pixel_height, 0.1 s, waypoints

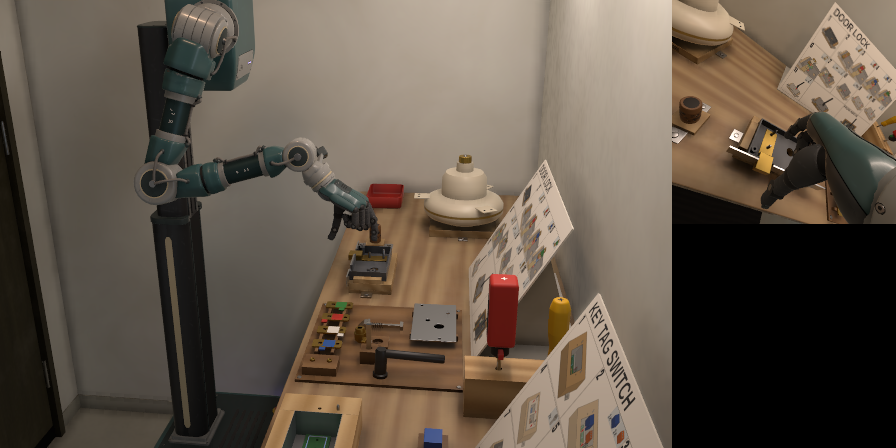R 30 613 1586, 6 100 1, 97 -6 -25, 60, tips 14 -7 124, 15 92 125, 6 43 74, -10 41 66, -22 39 59. Base. Camera 693, -1 35 94, 100 2 0

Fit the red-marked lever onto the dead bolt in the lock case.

R349235090499525493484t500510501i501484482m500500500r500500500l500500500 B500500500
